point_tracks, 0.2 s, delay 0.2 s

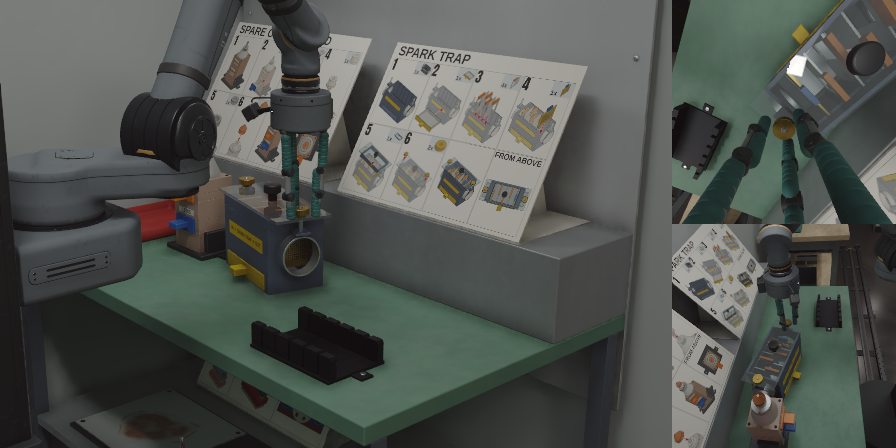R -60 -28 1730, -1 96 28, -41 -26 87, 36. Camera 625, 1 -96 -29
0: (299.6, 137.1, 1.696)
1: (305.9, 210.9, 1.705)
2: (293.3, 202.7, 1.754)

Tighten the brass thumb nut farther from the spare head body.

0: (300.1, 137.1, 1.696)
1: (302.3, 208.3, 1.721)
2: (297.8, 205.3, 1.738)
